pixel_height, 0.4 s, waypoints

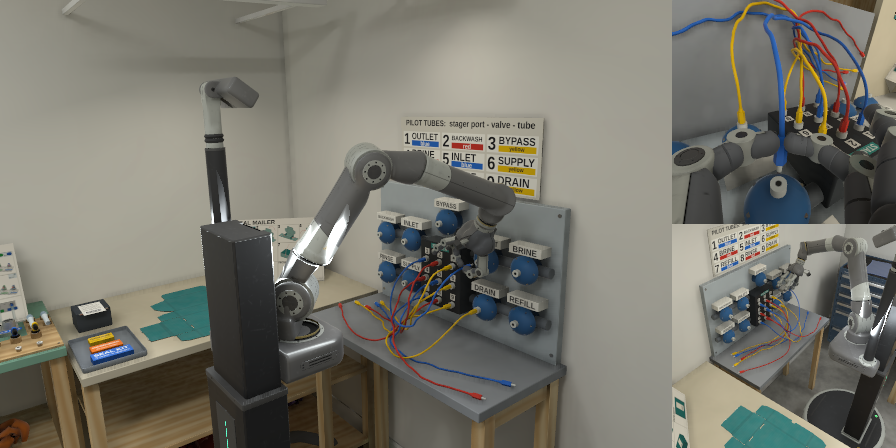R 368 524 1565, -23 85 46, -50 -52 70, 3, tips 0 -17 158, 30 94 176, 0 10 160, -30 95 176. Base. Camera 810, -1 23 97, 100 4 0

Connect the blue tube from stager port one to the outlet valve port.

R465265288500500500497t500512493i500501500m500480487r500500500
